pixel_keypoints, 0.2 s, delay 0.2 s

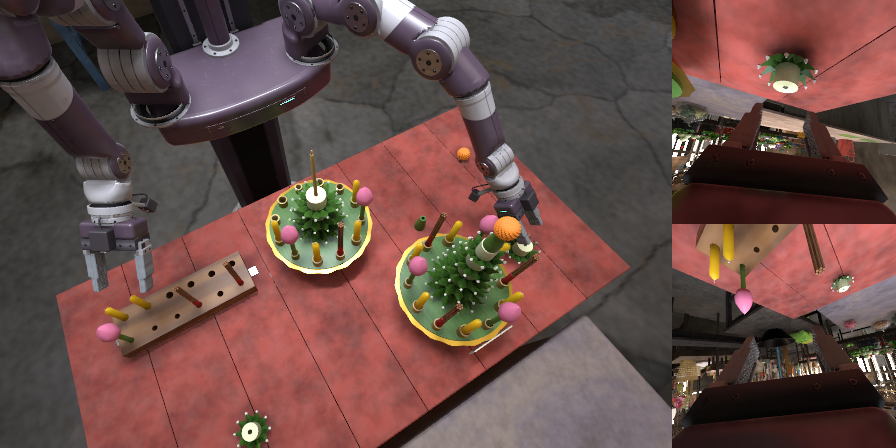R -396 111 647, -1 97 26, 100 2 -2, 76. L 483 15 871, 57 73 39, 64 -69 35, 58. Base. Camera 1662, 0 -47 -89

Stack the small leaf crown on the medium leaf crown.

R279494500 L678469520701508516687539518 B500500500
